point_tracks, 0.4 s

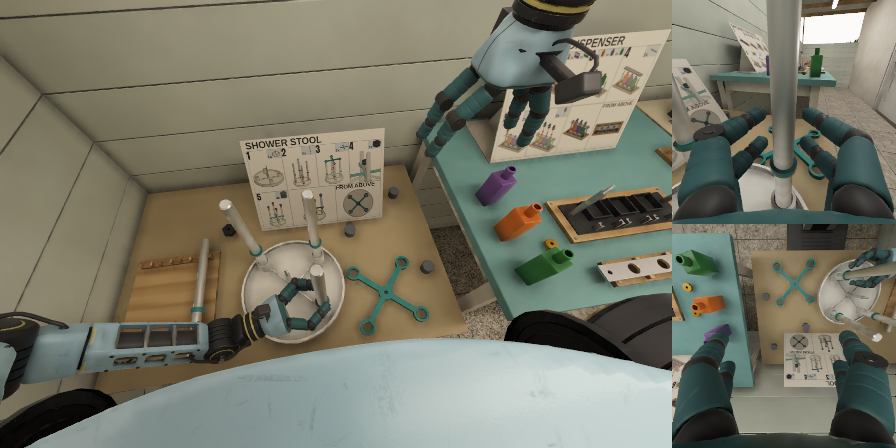R 192 -125 347, 0 50 86, -99 13 -8, 112, tips 19 -66 131, 19 66 131, -19 66 131, -19 -66 131. L -37 164 566, 92 -35 21, 40 79 -45, 37, tips 19 26 131, 19 -26 131, -19 -26 131, -19 26 131. Base. Camera 750, 0 -50 -87
0: (532.7, 32.2, 0.243)
1: (517.9, 127.9, 0.352)
2: (427.9, 137.9, 0.342)
3: (0.019, -0.066, 0.131)
4: (0.019, 0.066, 0.131)
5: (-0.019, 0.066, 0.131)
6: (-0.019, -0.066, 0.131)
10: (267.0, 318.7, 0.541)
11: (323.5, 307.9, 0.553)
12: (314.1, 284.6, 0.578)
13: (0.019, 0.026, 0.131)
14: (0.019, -0.026, 0.131)
15: (-0.019, -0.026, 0.131)
16: (-0.019, 0.026, 0.131)
base: (0.000, 0.000, 0.000)

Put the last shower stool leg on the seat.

0: (532.7, 32.3, 0.243)
1: (518.0, 127.9, 0.352)
2: (427.9, 137.9, 0.342)
10: (249.2, 322.0, 0.521)
11: (308.2, 309.9, 0.536)
12: (298.8, 286.1, 0.561)
16: (-0.019, 0.027, 0.131)
